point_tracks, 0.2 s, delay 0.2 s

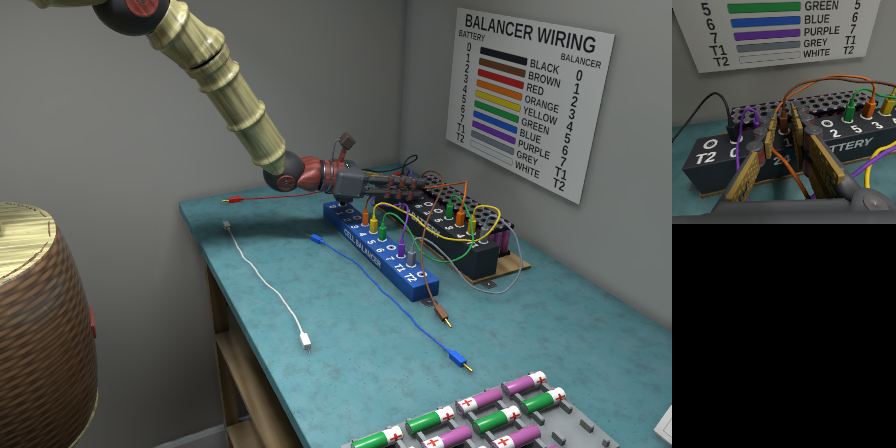R 160 -81 1203, 95 8 31, 24 45 -86, 21. Base. Camera 576, 0 -89 -45
0: (357.8, 178.6, 1.166)
1: (407.6, 180.8, 1.220)
2: (414.5, 188.3, 1.185)
base: (0.000, 0.000, 0.000)

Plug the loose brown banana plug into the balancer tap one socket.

0: (339.2, 170.7, 1.151)
1: (390.8, 166.7, 1.207)
2: (399.8, 178.0, 1.155)
